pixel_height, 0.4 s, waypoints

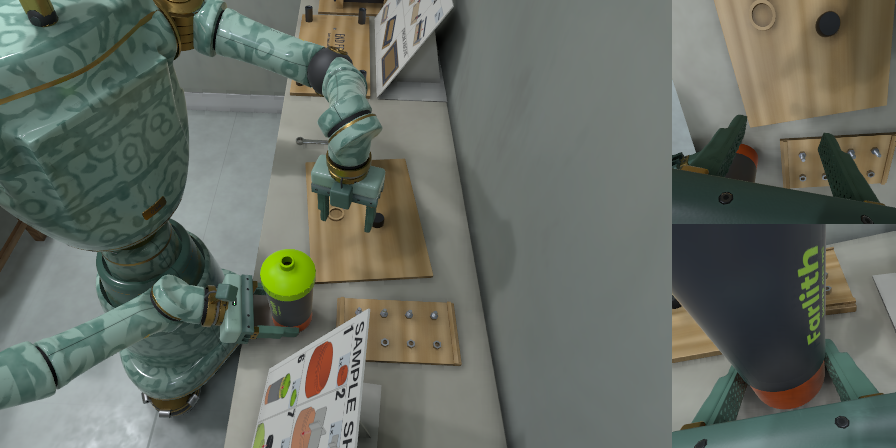R -68 761 391, 92 37 13, 14 1 -99, 69. L 33 640 513, 2 100 -1, 95 -2 -32, 71. Base. Camera 781, 2 79 62, 100 -2 0

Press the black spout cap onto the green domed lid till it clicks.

R289311019500500501490 L376206077501500500488 B500500500
